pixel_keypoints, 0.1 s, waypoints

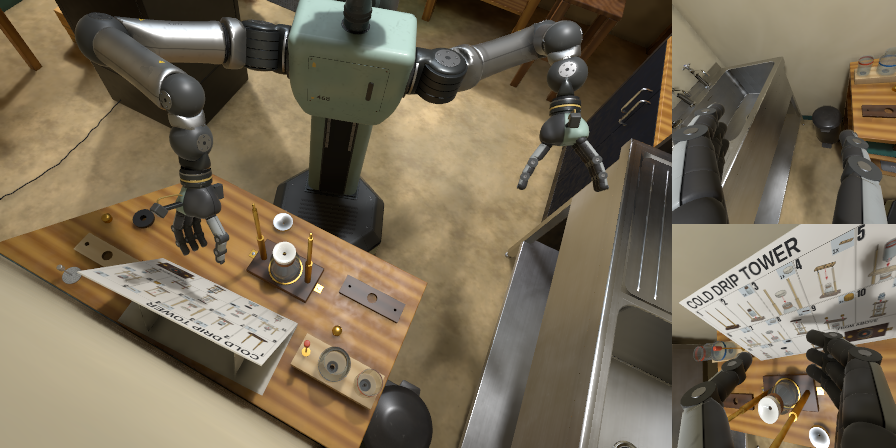R -279 53 816, -4 90 44, -82 -28 49, 63, tips 0 -47 145, 23 34 147, 0 34 147, -23 34 147. L 489 -89 836, -5 100 2, -92 -5 38, 126, tips 0 76 145, 23 -74 147, 0 -74 147, -23 -74 147. Base. Camera 1039, 9 -46 -89

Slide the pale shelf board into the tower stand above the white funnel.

R339456539353536557342518549t500516500i500489500m500488500r500488500 L725355500685437500761438500 B501500500
